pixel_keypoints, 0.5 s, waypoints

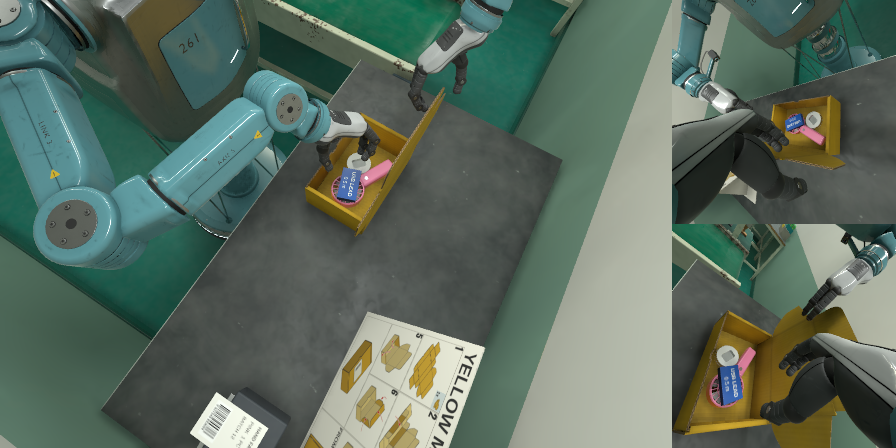R 19 -126 664, 7 48 87, 90 -41 16, 56, tips 15 11 124, 21 82 126, 4 82 125. L 199 -248 667, 25 48 84, 93 -36 -7, 55, tips 15 -12 124, 21 -82 125, 4 -82 125. Base. Camera 1581, 4 -33 -94

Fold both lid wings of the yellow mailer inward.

R506339434505439425526395451t500500500i500500500m500500500 L602219500621294500582319500t500500500i500500500m500500500
